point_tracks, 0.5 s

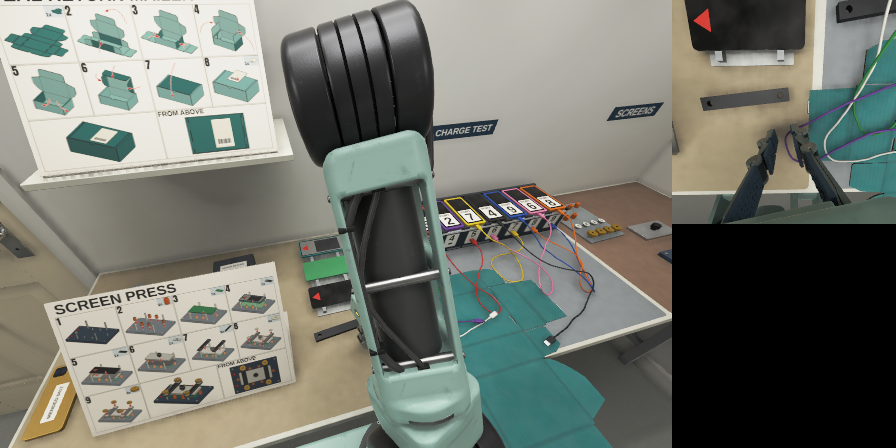R 87 287 678, 1 76 65, 88 -32 36, 25. Base. Camera 699, 0 -76 -65
0: (373.4, 310.4, 0.600)
1: (361.7, 340.4, 0.670)
2: (376.5, 332.0, 0.686)
base: (0.000, 0.000, 0.000)

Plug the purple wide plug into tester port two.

0: (392.9, 283.4, 0.594)
1: (376.6, 313.4, 0.670)
2: (395.6, 312.0, 0.673)
